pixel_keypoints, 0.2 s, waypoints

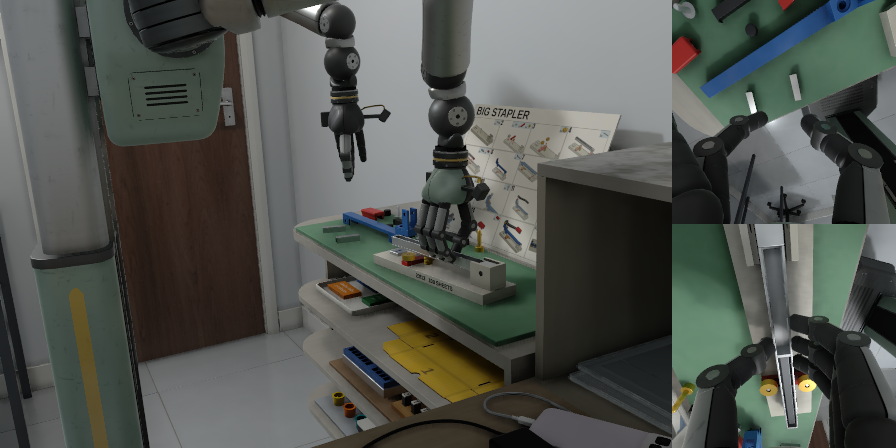R 197 45 1180, 2 98 22, -85 13 -50, 12, tips 0 -16 144, 23 13 146, 0 13 146, -23 14 146. L 29 -116 1472, 7 97 25, -12 26 -96, 32, tips 0 26 144, 23 -103 129, 0 -24 146, -23 -102 129. Base. Camera 1203, -6 -97 -25

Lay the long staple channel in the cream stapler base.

R612438499616537497607540502t500520491i500489496m500489495r500490496 L509338500511423498514417502t500500500i500500500m500500500r500500500 B500500500
